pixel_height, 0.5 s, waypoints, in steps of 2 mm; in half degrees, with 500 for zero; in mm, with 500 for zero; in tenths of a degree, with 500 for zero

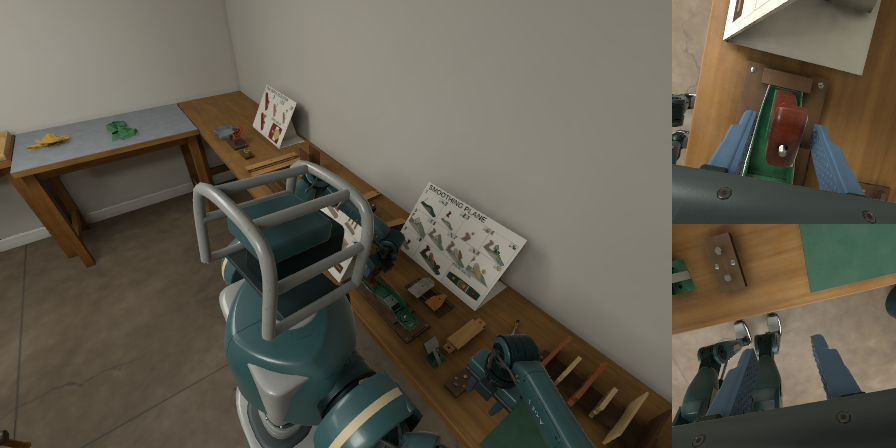R 337 784 308, -1 100 0, 56 0 -83, 50. L 139 881 781, -18 95 27, 82 0 57, 50. Base. Camera 1826, 0 65 76, 100 0 0

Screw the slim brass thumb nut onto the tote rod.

R481397521500500500500 L378261504499500500500 B500500500
